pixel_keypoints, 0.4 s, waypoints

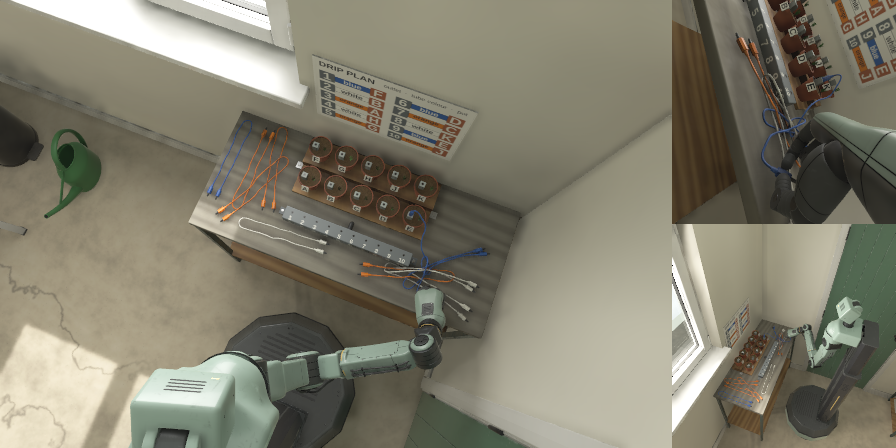R 300 249 1477, 44 16 89, -12 -97 23, 1, tips 22 42 129, 24 69 131, 8 54 75, -13 52 67. Base. Camera 1519, 0 -24 -97

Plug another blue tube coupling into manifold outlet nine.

R584620513596622513595617512t500505498i501496498m500500501r500499500 B500500500
